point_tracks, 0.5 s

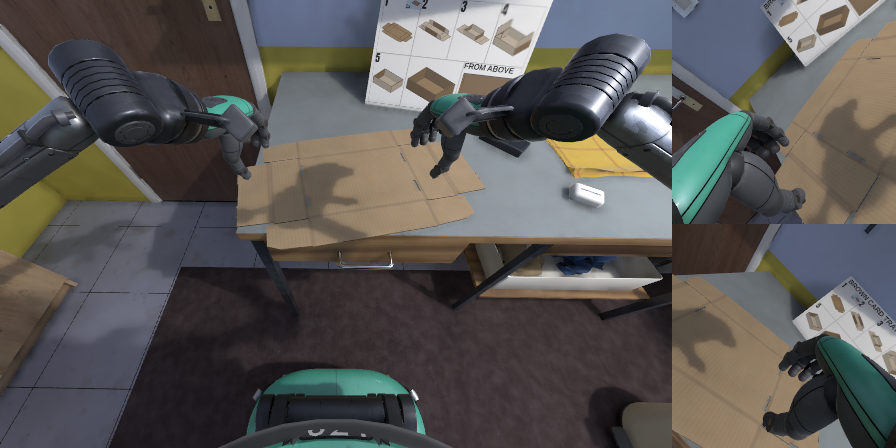R 157 -119 424, -6 42 91, -27 -88 39, 54, tips 15 12 125, 21 82 126, 4 82 125, -12 82 122, -28 85 109. L -143 -117 426, 4 41 91, -26 88 -39, 55, tips 15 -12 125, 21 -82 125, 4 -82 125, -13 -82 122, -28 -84 109. Base. Head 0 44. Camera 1218, 0 -56 -83
0: (463.6, 90.7, 0.315)
1: (435.5, 171.1, 0.409)
2: (417.7, 137.8, 0.438)
3: (0.015, 0.012, 0.125)
4: (0.021, 0.082, 0.126)
5: (0.004, 0.082, 0.125)
6: (-0.012, 0.082, 0.122)
7: (-0.028, 0.085, 0.109)
10: (220.3, 93.6, 0.316)
11: (243.9, 172.6, 0.411)
12: (260.7, 139.0, 0.440)
13: (0.015, -0.012, 0.125)
14: (0.021, -0.082, 0.125)
15: (0.004, -0.082, 0.125)
16: (-0.013, -0.082, 0.122)
17: (-0.028, -0.084, 0.109)
base: (0.000, 0.000, 0.000)
head: (0.001, 0.767)

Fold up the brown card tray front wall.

0: (464.1, 90.8, 0.315)
1: (435.9, 171.2, 0.409)
2: (418.0, 137.8, 0.438)
10: (220.7, 93.5, 0.316)
11: (244.1, 172.7, 0.411)
12: (261.0, 139.0, 0.440)
base: (-0.003, 0.020, 0.000)
